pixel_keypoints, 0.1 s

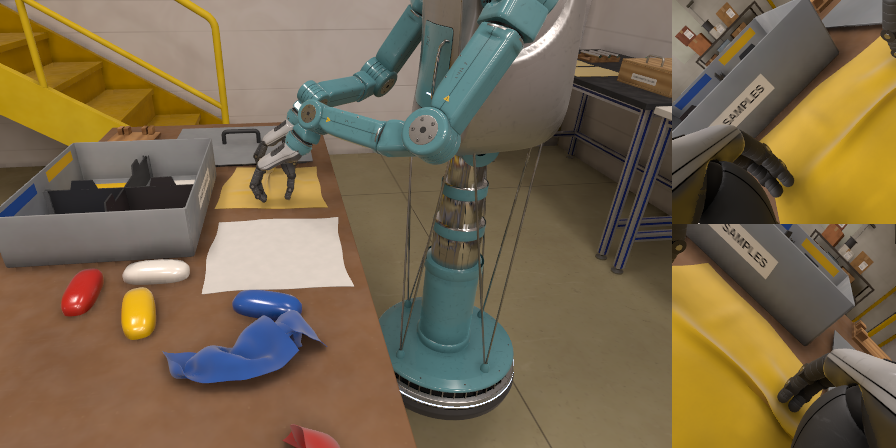R -165 -158 1324, -1 88 48, -100 3 -9, 66, tips 15 6 125, 21 86 125, 5 87 125. L -148 -72 1147, -1 88 48, 100 -3 7, 42, tips 15 -18 124, 21 -75 126, 4 -75 125. Base. Camera 510, 0 -88 -48

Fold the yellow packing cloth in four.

R439354500455416500428416501t501501499i500500500m500500500 L435387505450457504427458505i500501500m500500500 B500500500
